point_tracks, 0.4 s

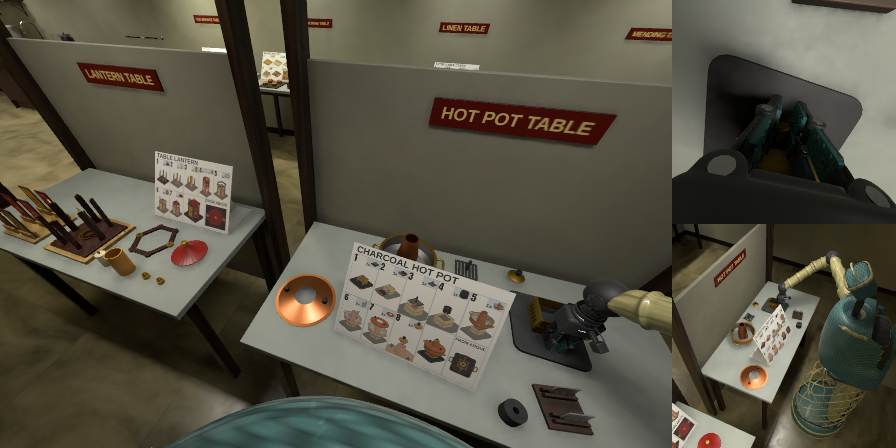R 651 350 775, 0 75 66, -95 -22 24, 16. Base. Camera 813, 0 -74 -67
0: (578.1, 320.1, 0.696)
1: (560.0, 342.2, 0.771)
2: (546.2, 338.3, 0.780)
base: (0.000, 0.000, 0.000)

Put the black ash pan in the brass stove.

0: (578.3, 320.1, 0.695)
1: (564.1, 343.3, 0.768)
2: (542.5, 337.1, 0.782)
